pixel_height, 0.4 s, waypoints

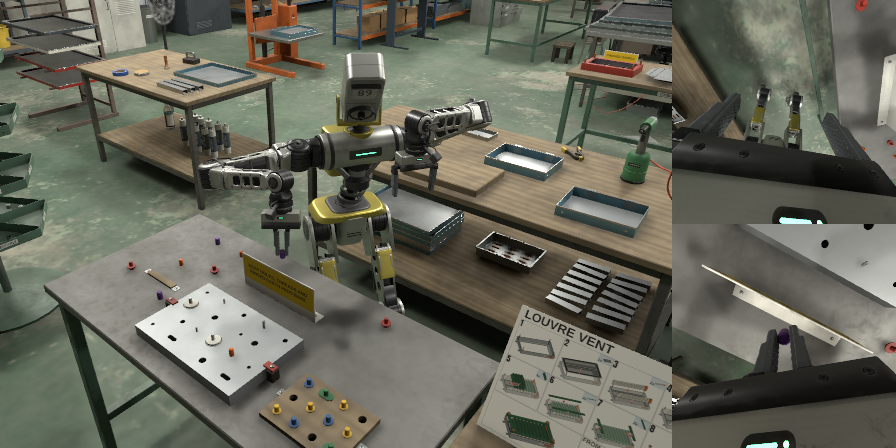R -157 881 1374, 0 97 -25, -100 1 2, 16. L 231 739 1495, 0 100 0, -94 0 -33, 110. Base. Camera 1051, 0 50 87, 100 0 0

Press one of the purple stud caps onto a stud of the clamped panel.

R264293119499500500484 L412188312 B500500500
